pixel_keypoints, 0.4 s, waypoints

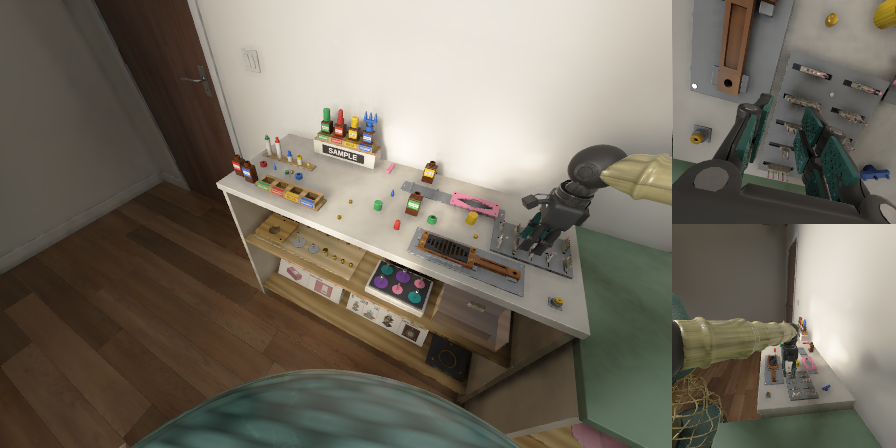R 526 45 682, 0 69 72, 49 -63 61, 36. Base. Head 10 45. Camera 593, 0 -70 -71

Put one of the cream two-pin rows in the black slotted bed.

R746482507715539509715521502 B500500500
